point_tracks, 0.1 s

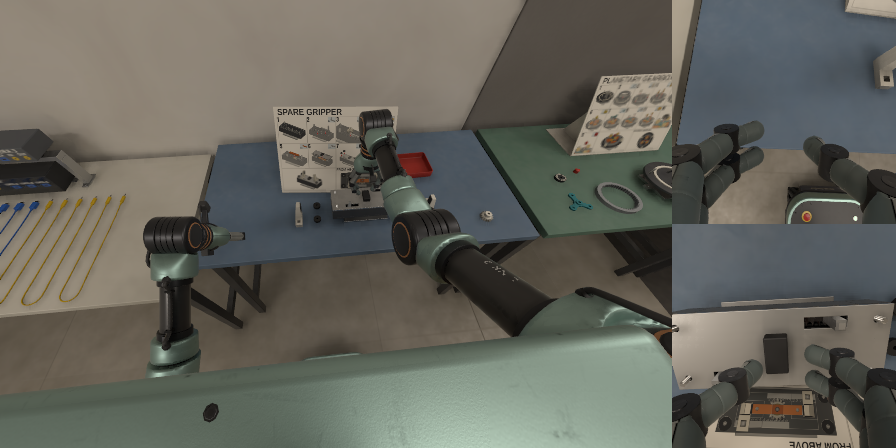R 97 -118 799, 0 54 84, -99 8 -6, 33, tips 0 -26 146, 12 24 147, -12 25 147. L -299 40 669, -5 8 100, 100 -8 6, 31, tips 0 24 145, 12 -24 146, -12 -24 146. Base. Camera 1530, 1 -55 -84
0: (368.7, 159.3, 0.698)
1: (372.3, 186.5, 0.801)
2: (356.3, 187.7, 0.798)
3: (0.000, -0.026, 0.146)
4: (0.012, 0.024, 0.147)
5: (-0.012, 0.025, 0.147)
10: (205.3, 236.2, 0.549)
11: (235.8, 236.6, 0.670)
12: (217.0, 238.1, 0.667)
13: (0.000, 0.024, 0.145)
14: (0.012, -0.024, 0.146)
15: (-0.012, -0.024, 0.146)
base: (0.000, 0.000, 0.000)

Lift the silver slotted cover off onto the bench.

0: (370.2, 159.3, 0.701)
1: (373.5, 186.5, 0.803)
2: (357.6, 187.6, 0.800)
4: (0.012, 0.025, 0.146)
5: (-0.012, 0.024, 0.147)
10: (207.7, 235.2, 0.550)
11: (237.6, 235.9, 0.671)
12: (218.6, 237.4, 0.667)
base: (0.000, -0.002, 0.000)
